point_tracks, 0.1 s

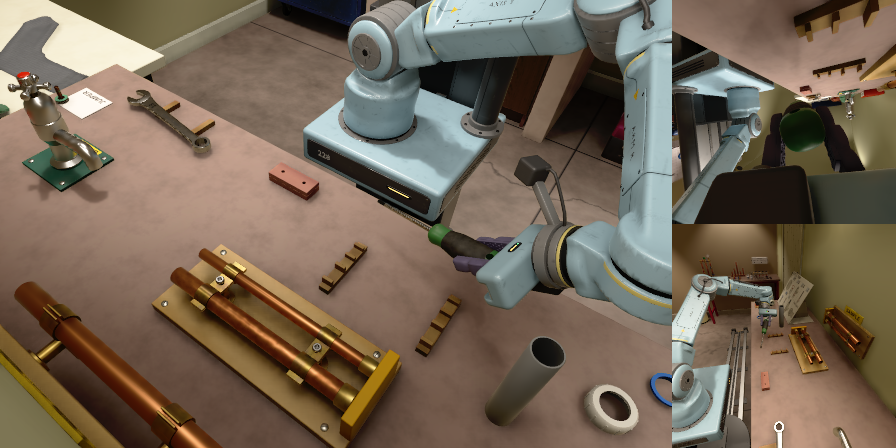R 180 28 562, -51 -4 86, -75 51 -42, 32. Camera 530, 3 -66 -75
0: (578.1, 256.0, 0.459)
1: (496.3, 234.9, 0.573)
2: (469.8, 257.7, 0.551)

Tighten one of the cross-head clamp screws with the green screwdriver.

0: (541.6, 229.1, 0.439)
1: (466.9, 227.4, 0.554)
2: (446.4, 246.0, 0.539)
